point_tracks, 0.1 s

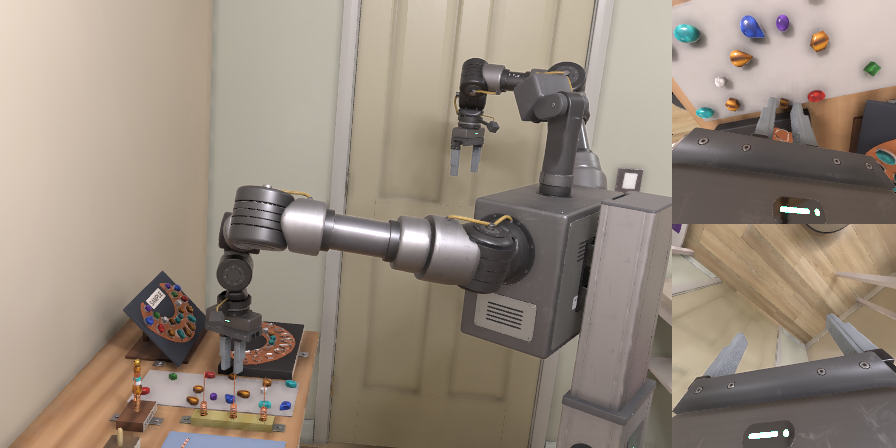R 367 -155 1970, -7 97 23, -62 14 -77, 110. L -217 294 1438, -7 97 23, -88 -17 45, 21. Base. Camera 670, 7 -97 -23
0: (468.3, 126.7, 1.942)
1: (474.0, 167.0, 2.021)
2: (452.3, 170.7, 1.920)
10: (232.9, 309.9, 1.410)
11: (223.0, 361.5, 1.447)
12: (239.1, 366.7, 1.429)
base: (0.000, 0.000, 0.000)

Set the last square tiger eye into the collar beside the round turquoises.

10: (232.7, 314.6, 1.413)
11: (222.7, 366.0, 1.450)
12: (238.9, 371.2, 1.431)
